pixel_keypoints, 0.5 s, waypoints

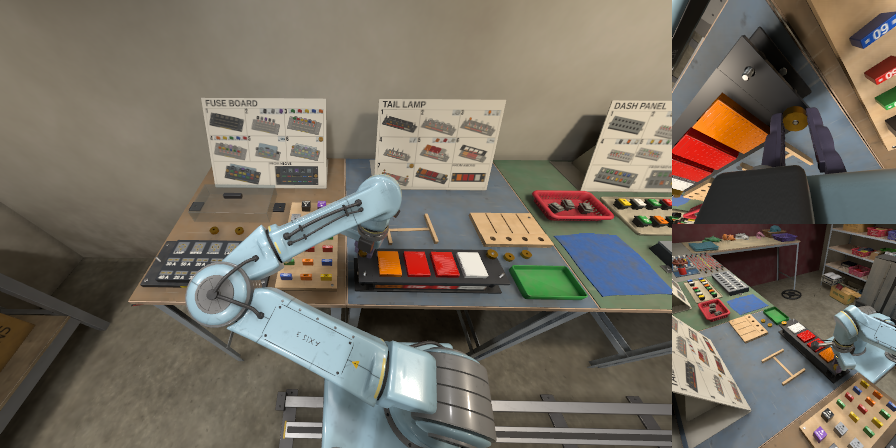R 83 74 601, -1 66 75, -87 -37 32, 23. Base. Camera 576, 0 -66 -76

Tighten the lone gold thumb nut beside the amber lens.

R532498495527551489526535504 B500500500
